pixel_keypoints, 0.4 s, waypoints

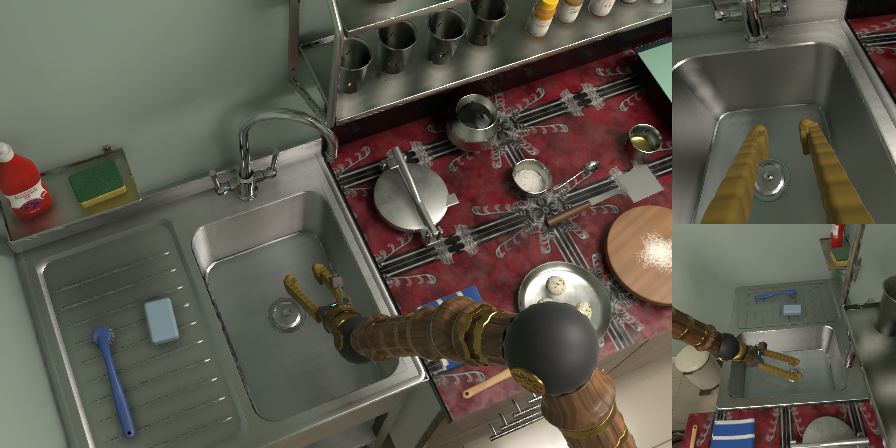R -68 126 1942, -36 -31 88, 90 -37 23, 45. Camera 2584, 6 -44 -90

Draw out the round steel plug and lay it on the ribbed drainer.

R473655526443635525468618526
